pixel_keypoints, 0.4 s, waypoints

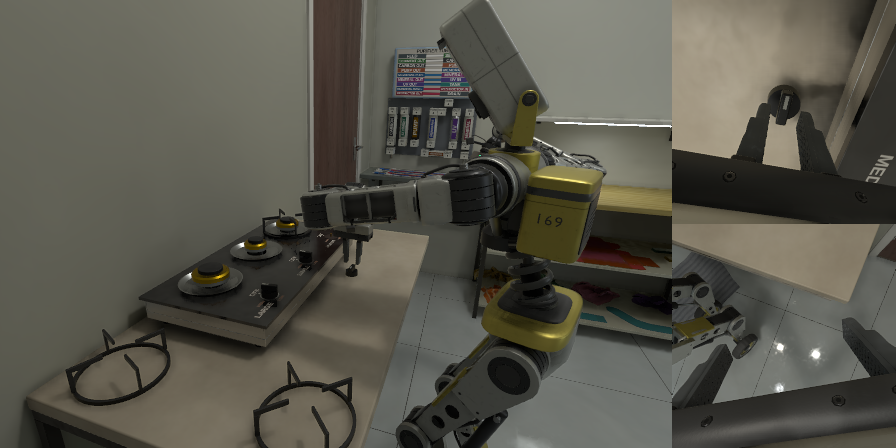R 470 -134 1308, -47 87 17, -23 -31 92, 110. L 50 108 1141, -3 95 32, -92 -14 35, 27. Base. Camera 517, 2 -95 -32

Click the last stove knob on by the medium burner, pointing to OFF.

R650396500643448496621435504 L517507507 B500500500
